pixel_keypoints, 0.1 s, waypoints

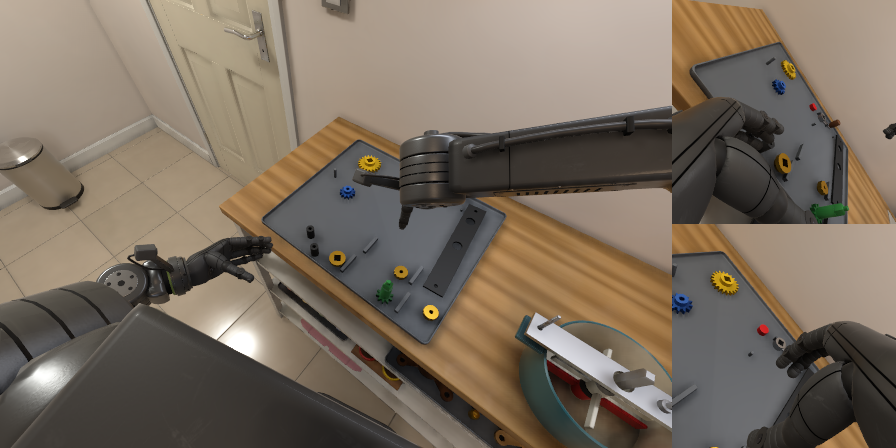R 127 -27 515, -2 58 81, 41 -73 54, 56, tips 13 5 105, 20 74 105, 6 74 105, -9 34 56, -18 33 50. L -138 61 525, 99 12 -5, -10 54 -84, 81, tips 13 10 103, 18 -89 104, 3 -90 105, -11 -90 102, -24 -88 86. Base. Camera 587, 0 -59 -81

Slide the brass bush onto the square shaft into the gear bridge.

R556402515542503515547459509t500504500i500496500m500496500r500500500l500500500 L356535503411576505429523504 B500500500
